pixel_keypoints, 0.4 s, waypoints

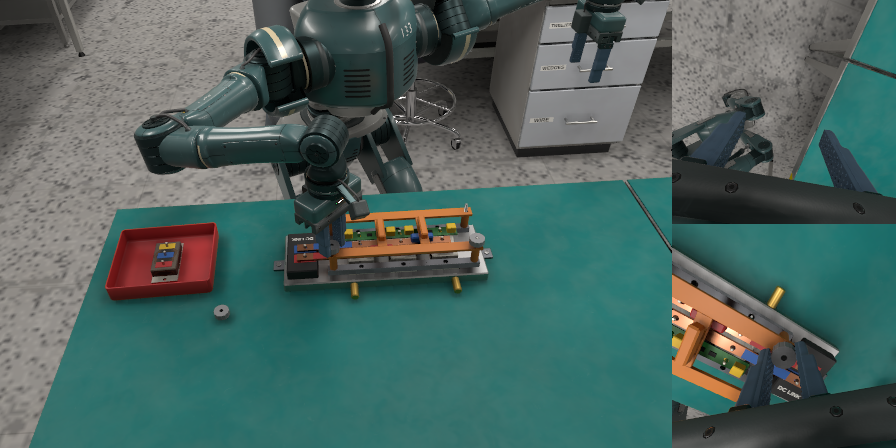R -7 34 990, 5 75 66, -68 51 -53, 25. L 508 -322 1184, 2 75 66, 11 65 -75, 80. Base. Camera 780, -4 -74 -67

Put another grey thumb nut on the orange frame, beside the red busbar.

R491446499506530485484527515 L763176500 B500500500
